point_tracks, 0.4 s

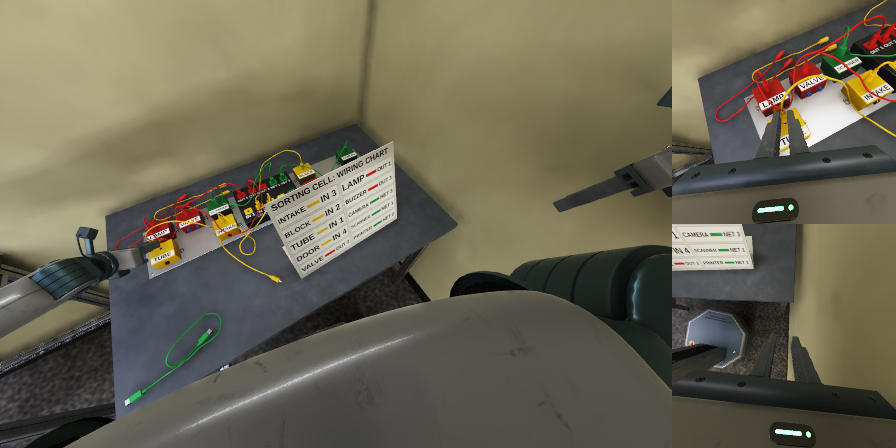R 493 -47 472, -10 31 95, 92 -35 21, 28. L -583 66 708, -12 -18 98, 98 -15 9, 13. Base. Head -19 58. Camera 1525, 0 -52 -85
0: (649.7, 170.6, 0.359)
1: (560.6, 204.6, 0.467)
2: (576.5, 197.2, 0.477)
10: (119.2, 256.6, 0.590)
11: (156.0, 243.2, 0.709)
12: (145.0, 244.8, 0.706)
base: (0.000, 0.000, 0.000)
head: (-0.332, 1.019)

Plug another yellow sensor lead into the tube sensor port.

0: (649.9, 170.6, 0.359)
1: (560.7, 204.7, 0.467)
2: (576.6, 197.3, 0.477)
10: (125.1, 259.6, 0.607)
11: (157.9, 246.3, 0.725)
12: (151.4, 247.3, 0.723)
